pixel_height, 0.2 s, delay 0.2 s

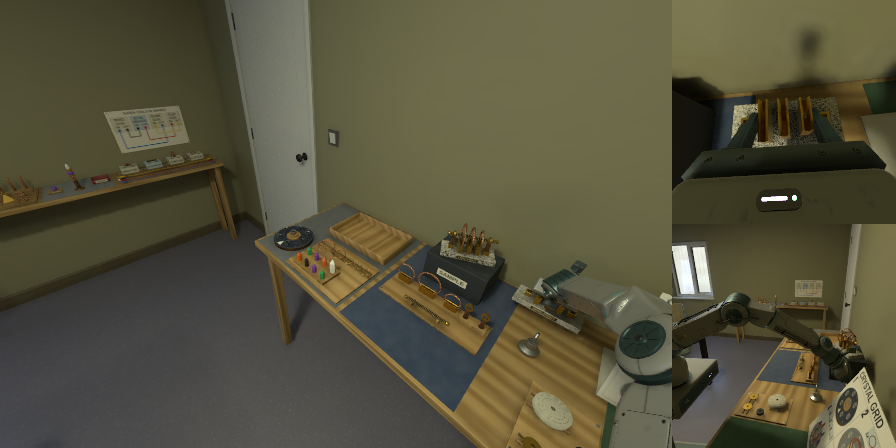R 689 634 566, 52 71 47, 67 1 -74, 72. Base. Camera 728, 0 53 85, 100 0 0

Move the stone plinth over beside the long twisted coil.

R553295105501500499490 B500500500
